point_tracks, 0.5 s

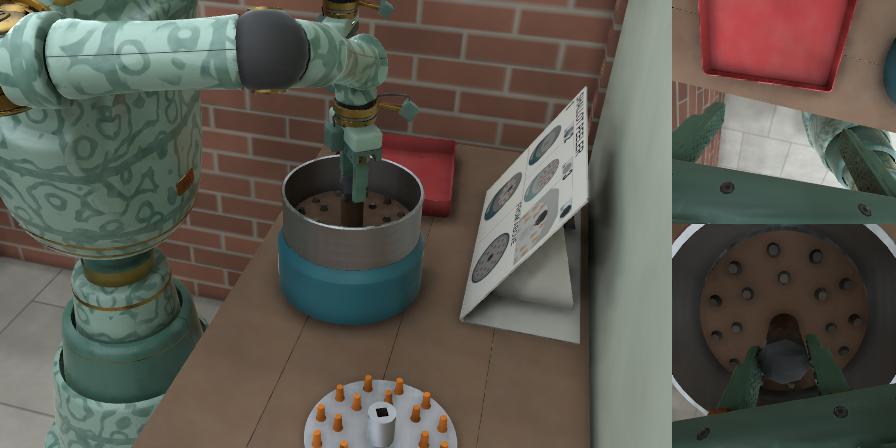R 28 -61 1178, -1 83 56, 34 53 -78, 42. L 7 -296 1433, -1 83 56, -26 54 -80, 110. Base. Camera 803, 2 -83 -56
0: (354.2, 118.4, 1.111)
1: (345.3, 176.3, 1.203)
2: (359.2, 195.1, 1.154)
10: (339.7, 13.2, 1.365)
11: (330.1, 86.1, 1.381)
12: (346.6, 61.3, 1.485)
base: (0.000, 0.000, 0.000)

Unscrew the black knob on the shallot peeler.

0: (354.2, 119.4, 1.112)
1: (363.0, 176.6, 1.206)
2: (340.5, 196.7, 1.152)
10: (339.7, 13.3, 1.365)
11: (330.1, 86.2, 1.381)
12: (346.6, 61.3, 1.485)
